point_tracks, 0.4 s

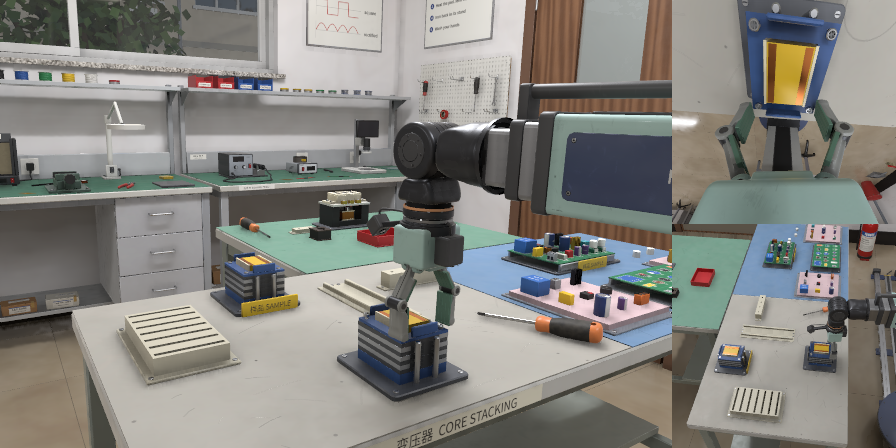R 113 133 717, -2 98 19, 77 -11 63, 77. Base. Camera 343, 2 -98 -19
0: (426.0, 234.8, 0.694)
1: (395.5, 333.2, 0.686)
2: (445.5, 316.5, 0.748)
base: (0.000, 0.000, 0.000)

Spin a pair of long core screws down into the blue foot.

0: (425.9, 235.4, 0.695)
1: (397.8, 330.6, 0.697)
2: (443.8, 319.8, 0.738)
